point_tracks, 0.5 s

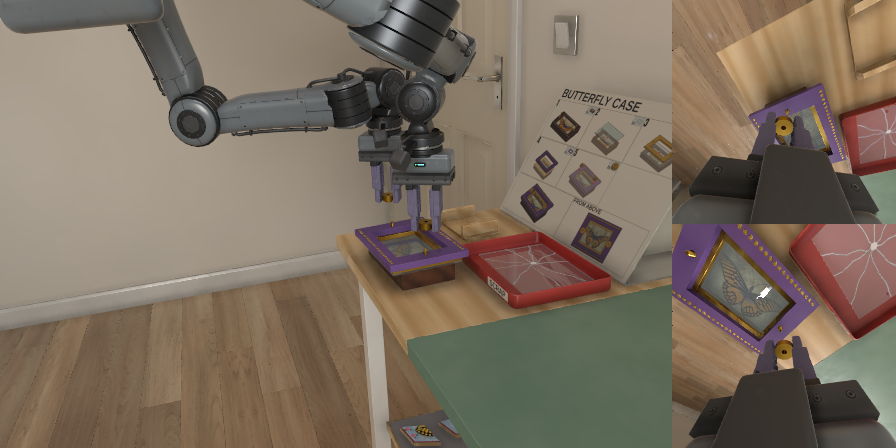R 152 -3 1002, 9 93 34, 94 4 -35, 25. L 102 -57 1161, 8 93 35, 94 4 -35, 25. Base. Camera 474, -9 -93 -35
0: (422.0, 152.2, 0.961)
1: (412.0, 221.0, 1.010)
2: (438.1, 222.0, 0.994)
10: (383.9, 133.4, 1.119)
11: (398.4, 194.3, 1.153)
12: (376.3, 193.7, 1.168)
base: (0.000, 0.000, 0.000)

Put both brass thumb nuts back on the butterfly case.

0: (421.0, 155.5, 0.972)
1: (418.1, 223.7, 1.017)
2: (429.8, 224.1, 1.010)
10: (386.5, 138.4, 1.113)
11: (395.0, 199.2, 1.151)
12: (385.0, 199.0, 1.158)
